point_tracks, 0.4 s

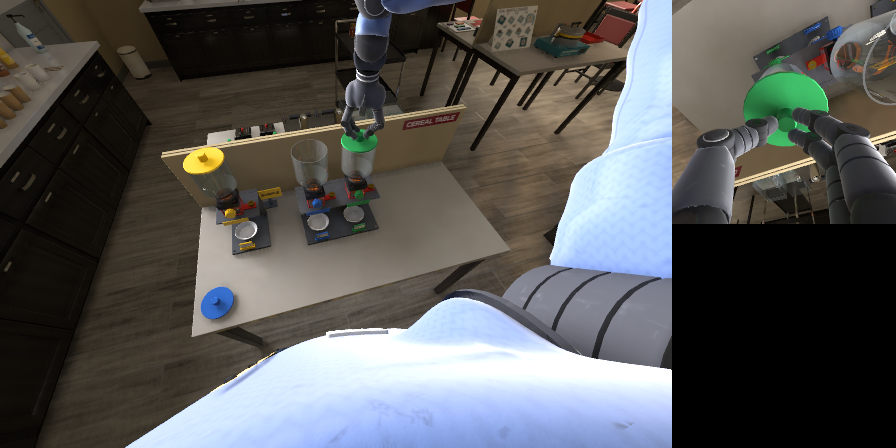R 84 -307 749, 1 40 91, -97 -21 11, 15, tips 0 -19 176, 15 20 178, -15 16 177. Base. Head -15 56. Camera 931, 0 -56 -83
0: (364.0, 98.4, 0.639)
1: (365.4, 132.0, 0.747)
2: (355.2, 130.4, 0.751)
3: (0.000, -0.019, 0.176)
4: (0.015, 0.020, 0.178)
5: (-0.015, 0.016, 0.177)
base: (0.000, 0.000, 0.000)
head: (-0.260, 0.977)

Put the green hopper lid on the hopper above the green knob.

0: (363.9, 99.6, 0.643)
1: (363.2, 132.8, 0.751)
2: (357.2, 131.8, 0.754)
3: (0.000, 0.001, 0.167)
4: (0.015, 0.001, 0.170)
5: (-0.015, 0.005, 0.173)
